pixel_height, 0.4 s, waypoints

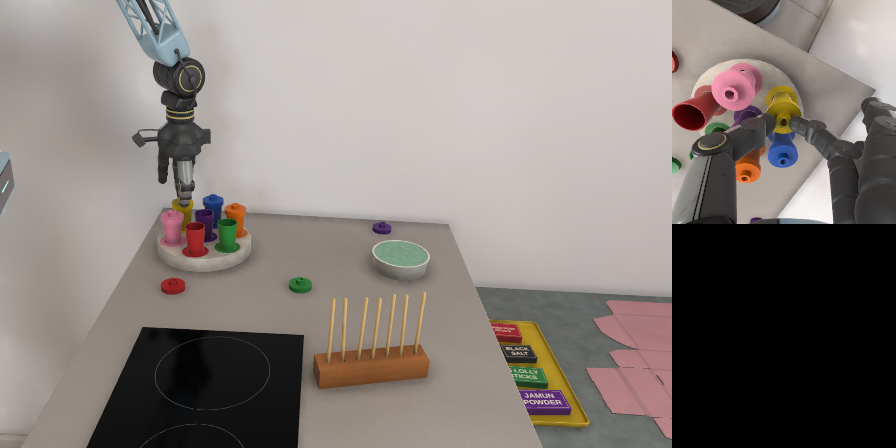R -315 565 1303, -2 100 4, -38 -5 92, 15, tips 0 -22 176, 30 100 175, 0 16 178, -30 106 171. Camera 687, 3 43 90, 100 -7 0

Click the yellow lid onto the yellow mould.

R182198107500500500485t500507497i500500500m500489496r500502499
